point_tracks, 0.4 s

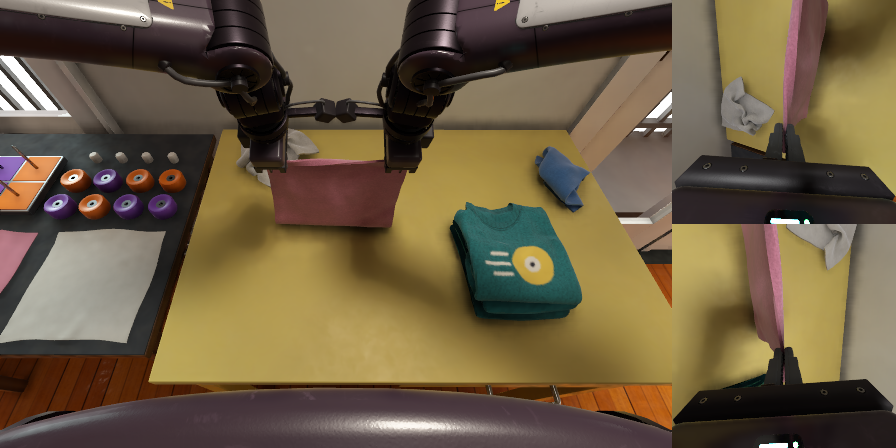R 99 -115 581, 0 23 97, 0 -97 23, 3. L -99 -115 581, 1 23 97, 0 97 -23, 4. Base. Head 0 56. Camera 1416, 0 -55 -83
0: (403.5, 124.1, 0.465)
1: (389.9, 165.3, 0.579)
2: (389.4, 153.6, 0.584)
10: (265.8, 124.0, 0.465)
11: (279.8, 165.6, 0.579)
12: (280.4, 153.2, 0.584)
base: (0.000, 0.000, 0.000)
head: (0.000, 0.979)

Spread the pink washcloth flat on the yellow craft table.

0: (402.6, 164.3, 0.474)
1: (388.9, 191.3, 0.591)
2: (388.7, 180.8, 0.594)
10: (265.6, 164.4, 0.475)
11: (280.5, 191.5, 0.592)
12: (280.8, 181.0, 0.595)
